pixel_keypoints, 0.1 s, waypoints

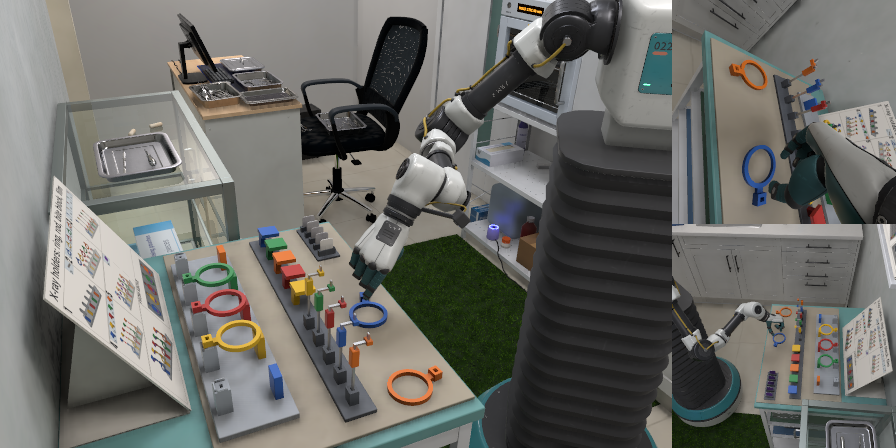R 69 118 1062, -25 74 62, -43 49 -76, 22, tips 15 20 124, 15 70 125, 6 43 74, -10 41 66, -21 40 59. Base. Camera 686, -1 -88 -48

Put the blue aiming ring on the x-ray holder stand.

R557524500540577505528590514t501503500i500497499m500500499r500500500l500499500 B500500500
